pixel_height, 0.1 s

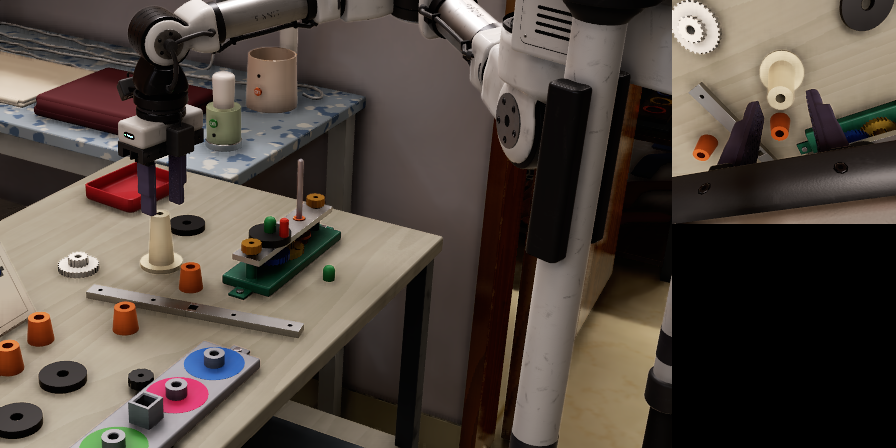R -207 618 1367, -1 100 0, 61 1 79, 41. Base. Camera 716, 2 43 90, 100 -4 0

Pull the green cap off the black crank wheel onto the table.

R184191111500500500488
